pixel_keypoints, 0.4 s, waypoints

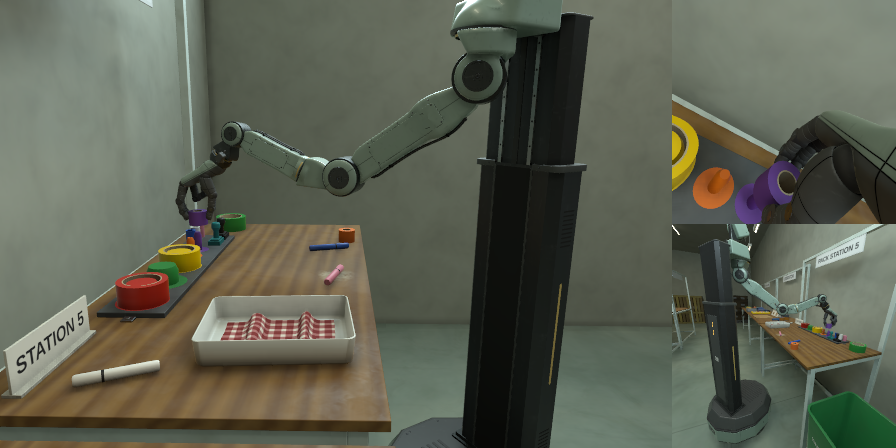R -406 -30 1420, 0 98 21, -98 -4 17, 45, tips 20 23 148, 31 88 150, 8 88 149, -14 51 67. Base. Camera 1246, 1 -98 -22

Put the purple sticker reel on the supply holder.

R359430504369490506353489504t502527494i499485497m500486496r500500500
